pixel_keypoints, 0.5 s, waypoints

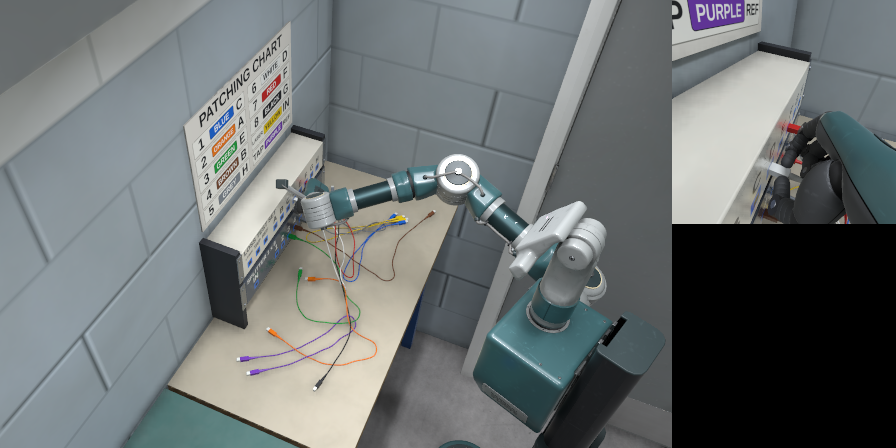R -97 -56 1624, -44 33 83, 39 -77 51, 3, tips 17 34 107, 19 58 108, 6 45 63, -11 43 56, -22 42 51. Base. Camera 1345, 4 -69 -72

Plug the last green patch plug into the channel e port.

R493441472471474473476460475t500497500i499504500m500499505r500499502l500500500 B500500500
